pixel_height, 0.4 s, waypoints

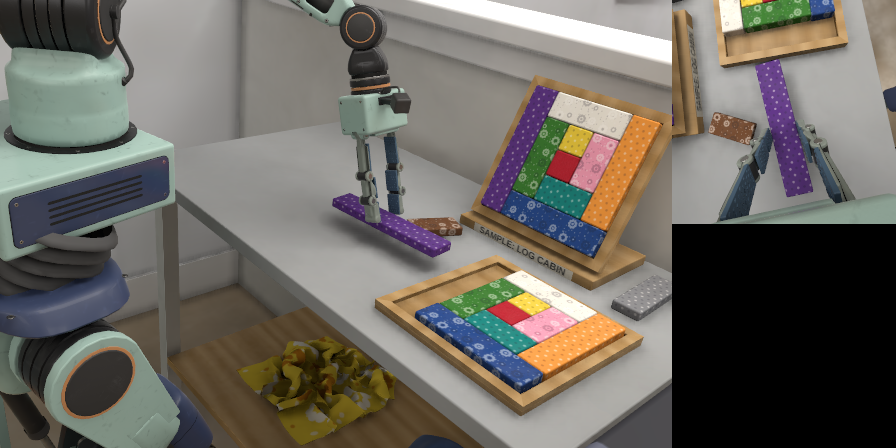R 116 457 1007, 21 96 -21, -72 0 -70, 43. Base. Camera 521, 4 44 90, 100 -8 0

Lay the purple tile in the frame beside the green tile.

R403203092501452500492
